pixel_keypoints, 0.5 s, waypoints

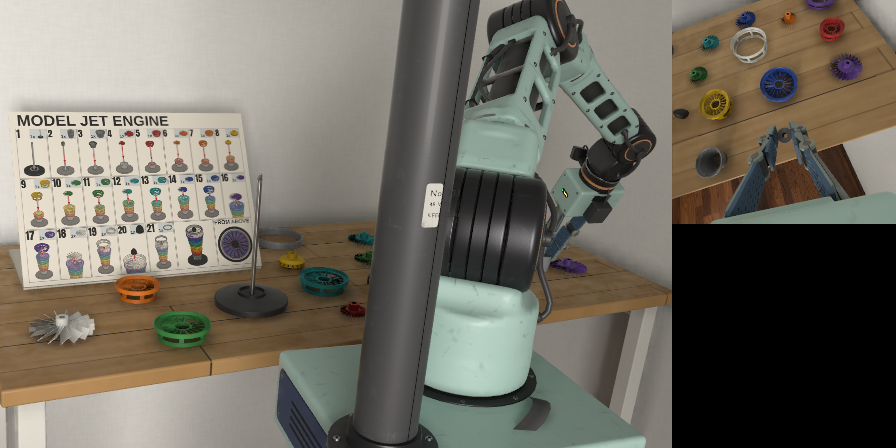R 381 47 1457, -27 66 70, 91 -5 41, 22. Base. Camera 1300, 10 -95 -30

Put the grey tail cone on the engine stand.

R668406466625483457632480456
